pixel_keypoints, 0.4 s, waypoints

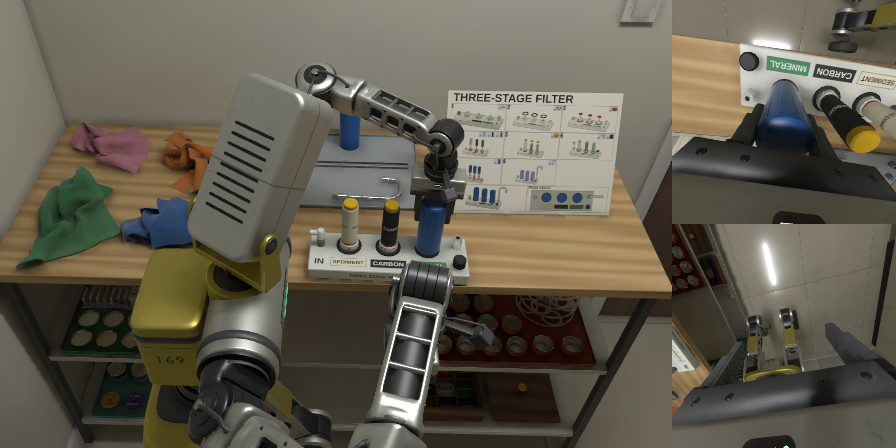R 111 231 955, -1 72 69, -1 69 -72, 110. L 211 -18 1398, -1 73 69, -99 -10 8, 55. Base. Camera 1938, 1 -72 -69

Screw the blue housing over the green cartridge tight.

R581656500 L602425498586474512604502486 B500500500
